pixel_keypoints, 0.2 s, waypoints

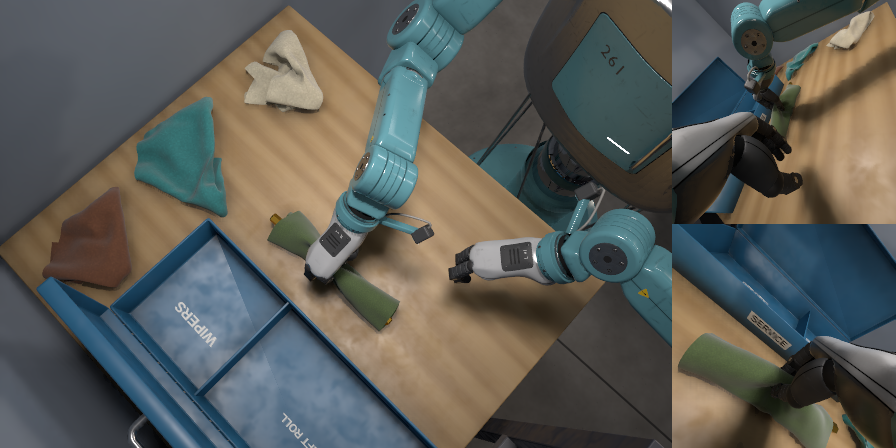R -6 70 902, 0 28 96, -76 63 -18, 0, tips 16 41 124, 22 54 126, 5 52 124. L 217 69 837, -1 30 95, 100 -1 1, 31, tips 15 -24 124, 21 -70 125, 4 -70 125. Base. Camera 1773, 1 -29 -96

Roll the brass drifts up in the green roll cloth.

R501545497t504532483i497477488m500492495 L668537500663567500626568500i500500500m500500500 B500500500
